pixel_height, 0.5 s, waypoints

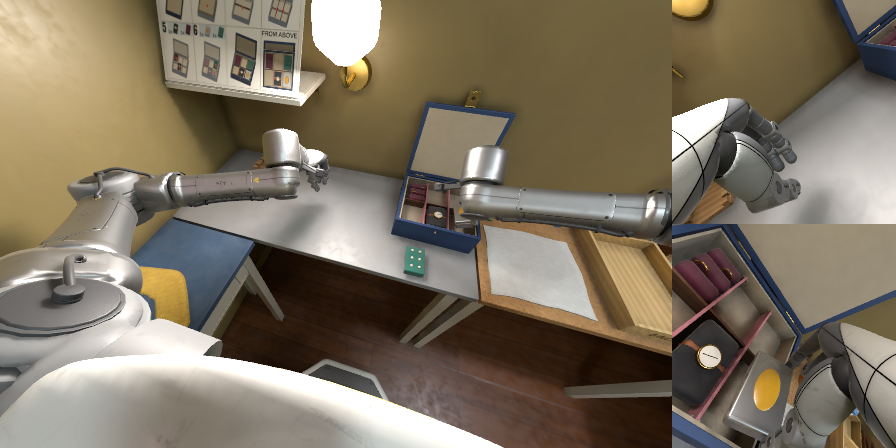R 395 484 437, 34 92 -20, 37 6 93, 56, tips 11 2 134, 16 99 136, 7 49 68, -11 47 60. L -52 471 540, 4 99 9, -39 10 -92, 17, tips 16 -34 134, 26 -67 136, 7 -67 135, -11 -43 71. Base. Camera 604, 0 78 62, 100 0 0

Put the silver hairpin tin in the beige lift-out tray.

R470211114501500500485t502542495i503458495m500500500r500500500 L319183133500500500501t500501500r500500500
